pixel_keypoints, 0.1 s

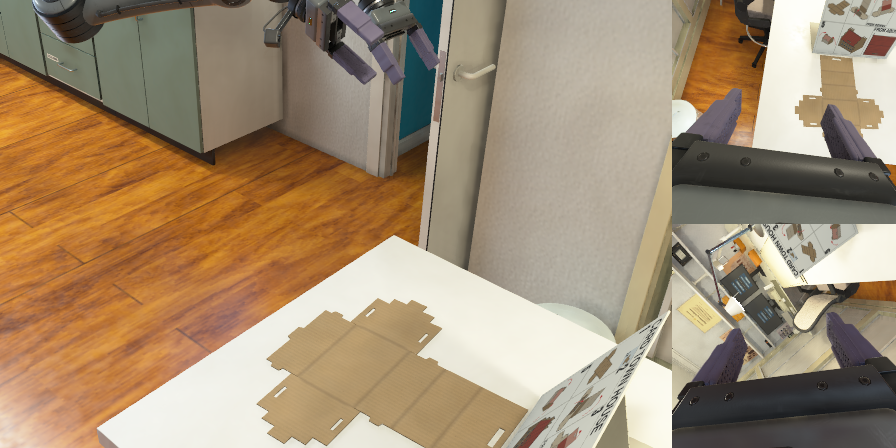R 51 -263 1247, 68 68 -25, -6 40 91, 94. L 145 -288 1477, 51 86 -3, -68 38 -63, 94. Base. Camera 987, 3 -84 -54

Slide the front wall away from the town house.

R482183507553206527522292500 L544184500
